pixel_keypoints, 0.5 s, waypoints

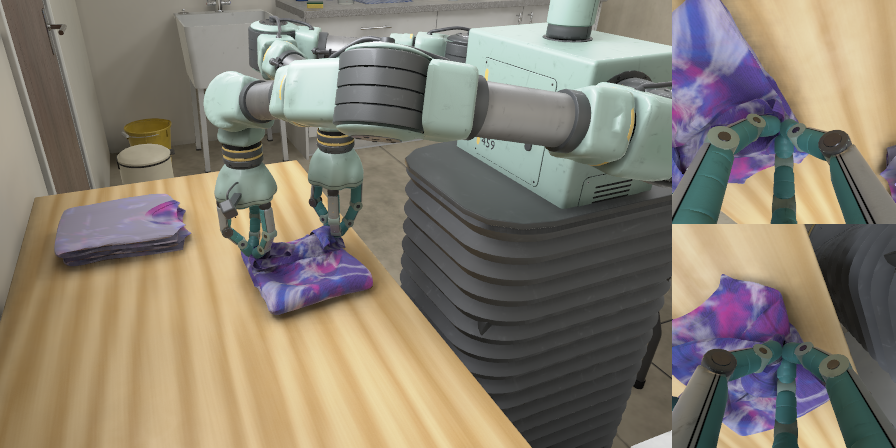R 1 8 917, 1 87 49, 80 29 -52, 0, tips 0 -11 146, 5 3 147, -5 6 145. L -138 38 864, 0 88 48, -92 19 -35, 0, tips 0 4 147, 10 -6 147, -6 -4 146. Base. Camera 509, 0 -87 -49

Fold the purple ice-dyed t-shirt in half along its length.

R499410498491501504509512492t500521487i473483476m522484482 L410433499402537494429529504t500478485i472516479m526515480 B500500500
